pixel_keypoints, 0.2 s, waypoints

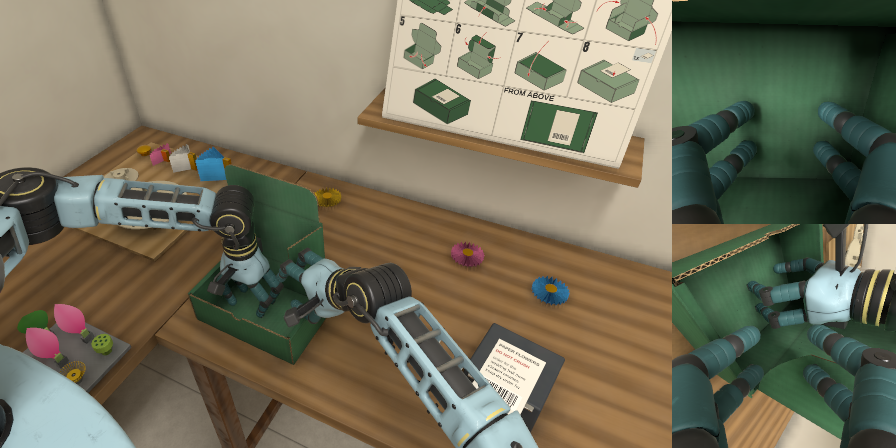R -63 103 829, -53 6 84, -42 -89 -20, 36, tips 18 -26 131, 19 26 132, -19 24 130, -19 -26 131. L -162 145 953, 3 75 66, -89 -29 37, 48, tips 19 34 130, 19 -31 130, -19 -31 130, -19 34 130. Base. Camera 1509, -3 -75 -66

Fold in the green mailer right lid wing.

R492570534464584531451545532t500500500i500500500m500503501r500500500 L407552510401607510432628507t500503501i500494501m500494501r500503500 B500500500
